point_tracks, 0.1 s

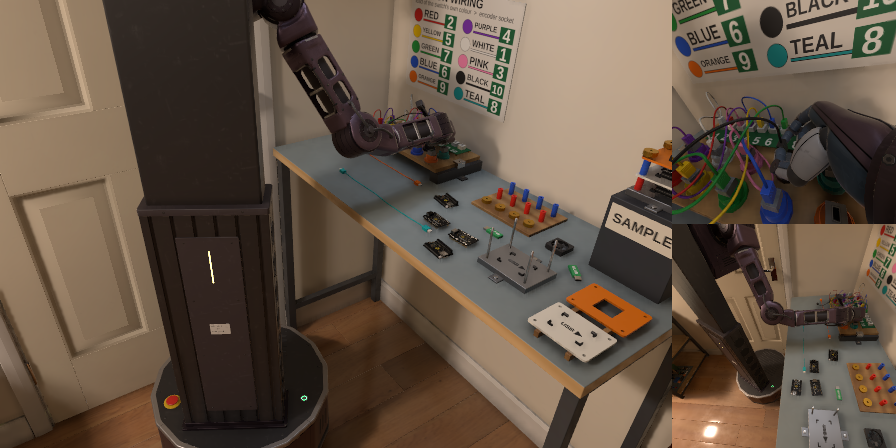R 274 -258 1473, -34 14 93, 87 -32 37, 3, tips 15 27 91, 15 49 92, 5 38 53, -8 37 46, -18 35 43. Base. Camera 1446, 1 -85 -53
0: (453.1, 119.8, 1.362)
1: (426.6, 134.6, 1.469)
2: (433.1, 132.6, 1.478)
3: (0.015, 0.027, 0.091)
4: (0.015, 0.049, 0.092)
5: (0.005, 0.038, 0.053)
6: (-0.008, 0.037, 0.046)
7: (-0.018, 0.035, 0.043)
base: (0.000, 0.000, 0.000)

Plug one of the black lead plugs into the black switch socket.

0: (453.1, 120.6, 1.364)
1: (426.6, 134.6, 1.471)
2: (432.1, 132.7, 1.479)
3: (0.016, 0.036, 0.086)
4: (0.016, 0.041, 0.088)
7: (-0.018, 0.034, 0.043)
